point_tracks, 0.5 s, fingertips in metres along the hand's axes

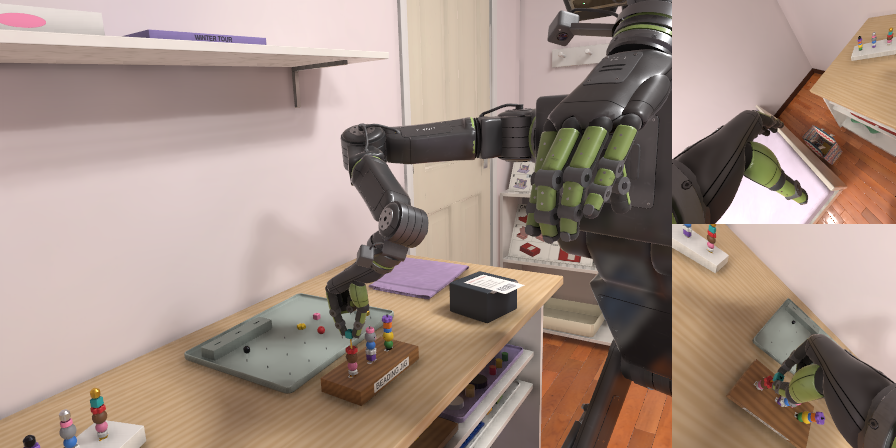R 24 187 937, 6 97 23, -86 -6 51, 3, tips 15 34 125, 16 58 126, 7 45 64, -10 42 58, -22 42 52. L 220 -11 467, 7 97 22, 84 -18 51, 96, tips 15 12 123, 21 -106 124, 4 -106 125, -13 -107 122, -28 -104 102. Base. Camera 511, -7 -97 -22
0: (344.6, 263.7, 0.909)
1: (354.2, 328.9, 0.931)
2: (343.2, 326.8, 0.942)
3 thumb: (0.015, 0.034, 0.125)
4 index: (0.016, 0.058, 0.126)
5 middle: (0.007, 0.045, 0.064)
6 ring: (-0.010, 0.042, 0.058)
7 little: (-0.022, 0.042, 0.052)
10: (587.1, 71.2, 0.440)
11: (619.4, 200.7, 0.496)
12: (540.2, 222.5, 0.438)
13 thumb: (0.015, 0.012, 0.123)
14 index: (0.021, -0.106, 0.124)
15 middle: (0.004, -0.106, 0.125)
16 ring: (-0.013, -0.107, 0.122)
17 little: (-0.028, -0.104, 0.102)
base: (0.000, 0.000, 0.000)

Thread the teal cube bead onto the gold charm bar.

0: (345.3, 270.5, 0.912)
1: (354.2, 335.2, 0.934)
2: (344.5, 333.3, 0.944)
3 thumb: (0.017, 0.044, 0.123)
4 index: (0.018, 0.049, 0.123)
6 ring: (-0.010, 0.042, 0.057)
7 little: (-0.021, 0.041, 0.052)
10: (587.3, 71.3, 0.440)
11: (619.5, 201.0, 0.496)
12: (540.2, 222.6, 0.437)
